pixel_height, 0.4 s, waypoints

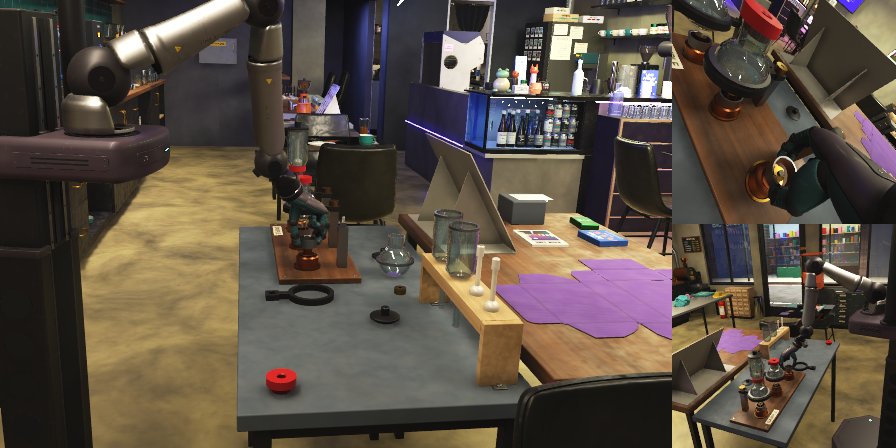R -57 457 1553, 0 100 0, 80 0 60, 39, tips 15 20 124, 24 74 125, 7 75 125, -10 42 58, -22 41 52. Base. Camera 544, 1 26 97, 100 -3 0

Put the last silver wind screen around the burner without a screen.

R306247066500500500485t500508499i499496500m500496499r500500499l500500500 B500500500
